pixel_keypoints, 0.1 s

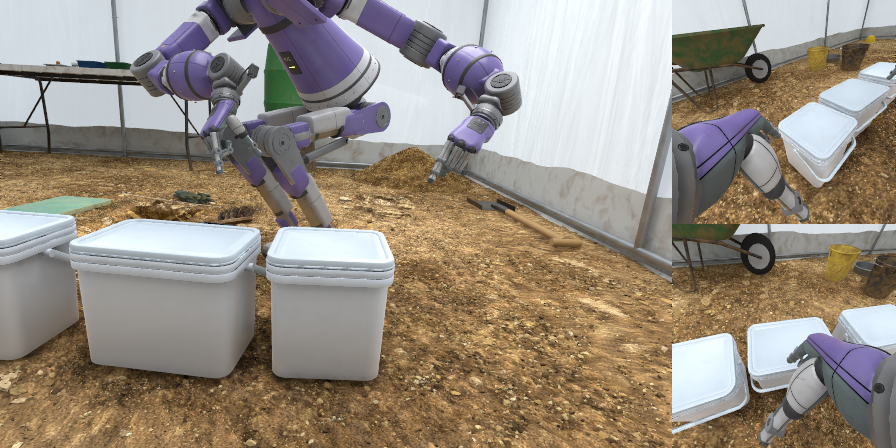R -214 -140 906, 45 88 16, -58 42 -70, 71, tips 15 -12 123, 15 104 124, 6 44 74, -10 40 66. L 212 -102 851, -43 81 39, 41 -21 89, 72, tips 15 12 123, 15 -106 124, 7 -44 75, -10 -40 66. Camera 469, 5 -97 -25

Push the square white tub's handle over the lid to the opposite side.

done
